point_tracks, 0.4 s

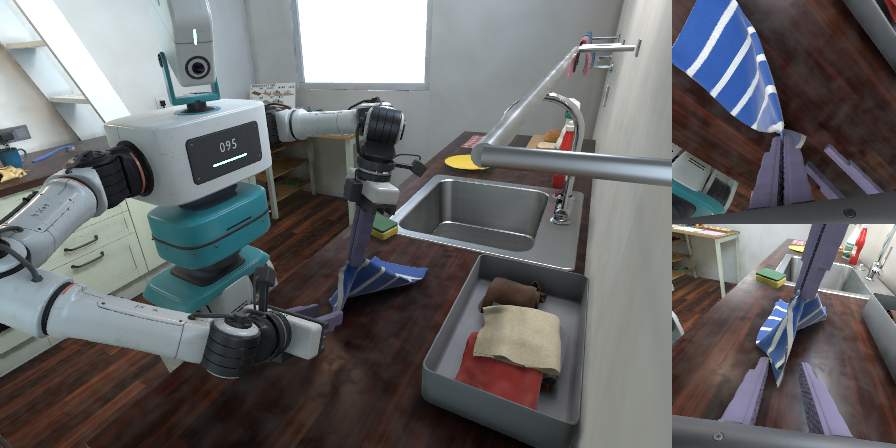R -21 168 723, 43 6 90, 89 16 -43, 40. L 38 68 767, -17 92 36, 35 40 -85, 3. Base. Camera 1444, -6 -90 -44
0: (289.4, 325.6, 0.614)
1: (310.0, 309.8, 0.736)
2: (338.3, 318.0, 0.710)
10: (366.6, 200.3, 0.724)
11: (356.5, 260.3, 0.758)
12: (352.0, 254.8, 0.777)
base: (0.000, 0.000, 0.000)

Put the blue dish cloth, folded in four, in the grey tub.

0: (299.2, 323.2, 0.636)
1: (317.1, 308.3, 0.757)
2: (343.7, 315.2, 0.734)
10: (366.5, 200.3, 0.724)
11: (356.6, 260.6, 0.757)
12: (351.7, 254.5, 0.778)
